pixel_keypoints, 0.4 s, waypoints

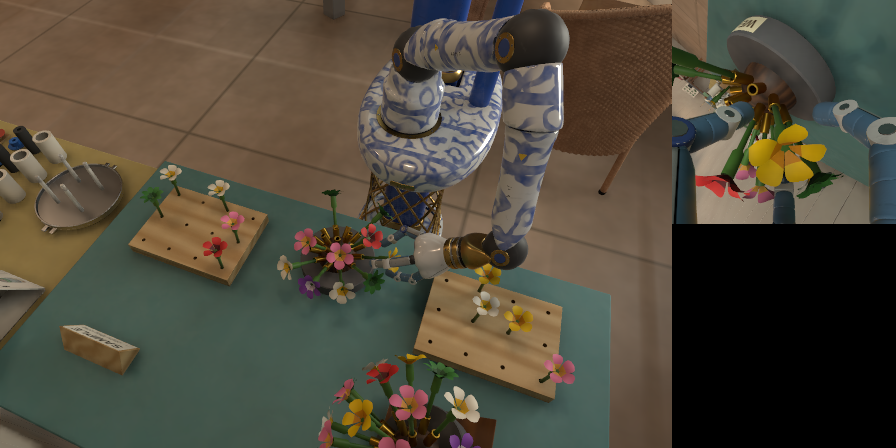R 103 75 899, -76 13 63, -16 91 -37, 54, tips 0 -36 146, 30 17 146, -30 17 146. Base. Camera 867, -1 -59 -81

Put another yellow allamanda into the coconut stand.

R604543489554524492550578489t500497500i503502500m497501500 B500500500
